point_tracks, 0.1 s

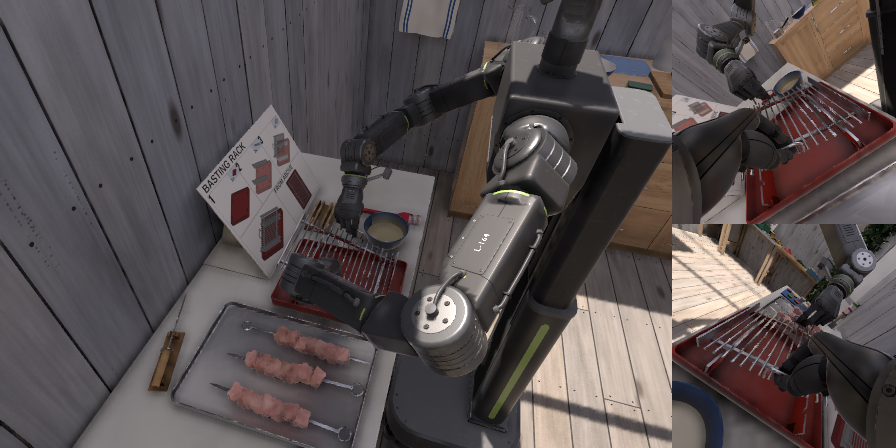R 47 22 1085, 4 80 60, -28 58 -76, 0, tips 13 38 103, 15 44 106, 4 33 101, -9 36 47, -18 35 43. L -7 146 953, 8 68 72, -28 71 -64, 0, tips 13 -40 103, 20 -43 105, 4 -38 103, -8 -36 47, -18 -35 43. Base. Camera 858, 1 -73 -68
0: (352.7, 191.8, 1.014)
1: (354.4, 229.3, 1.093)
2: (352.5, 234.0, 1.078)
3: (0.013, 0.038, 0.103)
4: (0.015, 0.044, 0.106)
5: (0.004, 0.033, 0.101)
6: (-0.009, 0.036, 0.047)
7: (-0.018, 0.035, 0.043)
10: (326.6, 254.4, 0.866)
11: (330.7, 292.0, 0.947)
12: (333.2, 284.7, 0.960)
13: (0.013, -0.040, 0.103)
14: (0.020, -0.043, 0.105)
15: (0.004, -0.038, 0.103)
16: (-0.008, -0.036, 0.047)
17: (-0.018, -0.035, 0.043)
base: (0.000, 0.000, 0.000)

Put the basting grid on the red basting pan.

0: (352.4, 194.1, 1.016)
1: (353.9, 231.3, 1.096)
2: (351.9, 236.1, 1.080)
3: (0.016, 0.056, 0.094)
4: (0.016, 0.031, 0.100)
5: (0.004, 0.030, 0.099)
10: (326.9, 256.8, 0.870)
11: (330.8, 294.3, 0.949)
12: (333.3, 287.0, 0.962)
13: (0.016, -0.059, 0.093)
14: (0.017, -0.033, 0.100)
15: (0.004, -0.033, 0.100)
